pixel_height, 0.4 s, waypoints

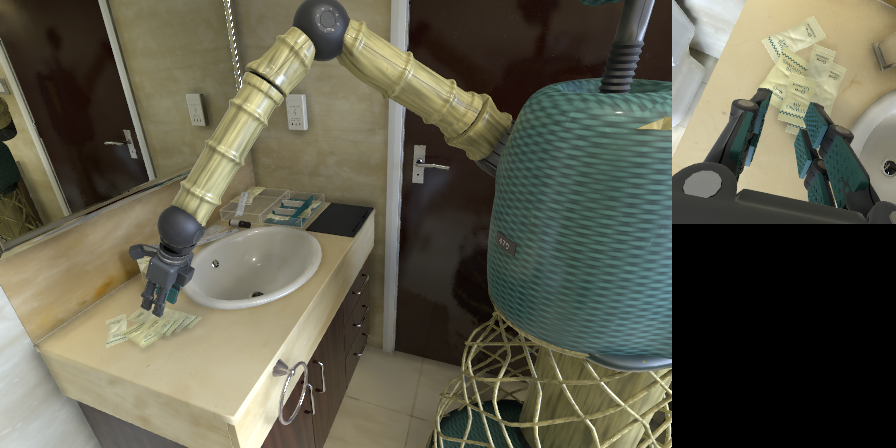R -428 513 668, -47 88 12, 25 0 97, 36. Base. Camera 634, -2 45 89, 100 4 0

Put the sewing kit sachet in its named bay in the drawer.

R158321041500503500464 B500500500
